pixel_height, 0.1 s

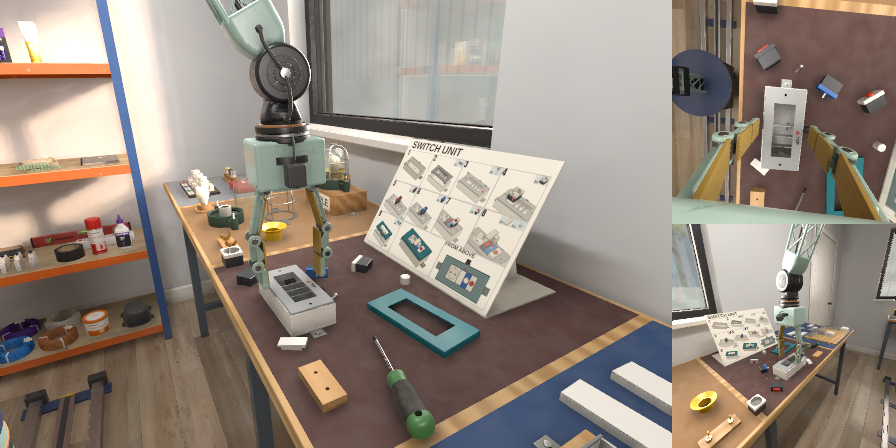R -90 313 646, 0 100 1, 90 0 43, 96. Base. Camera 390, -1 33 94, 100 3 0

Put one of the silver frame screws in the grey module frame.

R289254093500519500460 B500500500
